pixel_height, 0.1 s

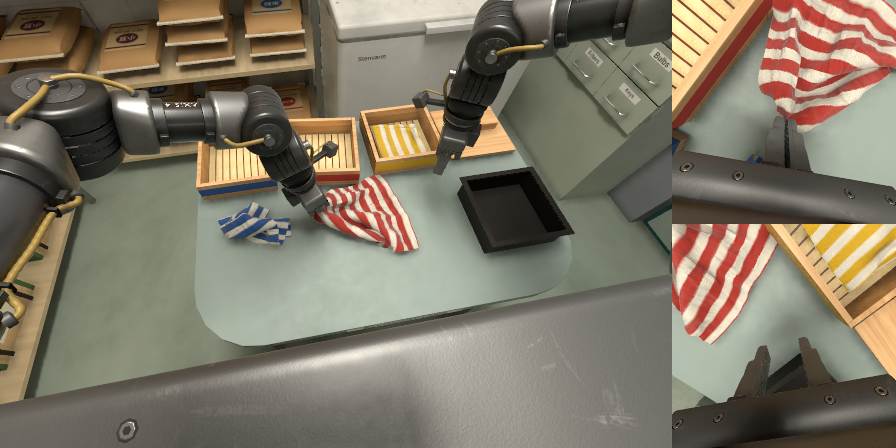R 237 542 466, 0 100 0, 34 0 94, 36. L -40 608 390, 23 97 12, 48 -1 -87, 2. Camera 673, 0 87 49, 100 0 0

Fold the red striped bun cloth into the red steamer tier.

L318206065500499500498
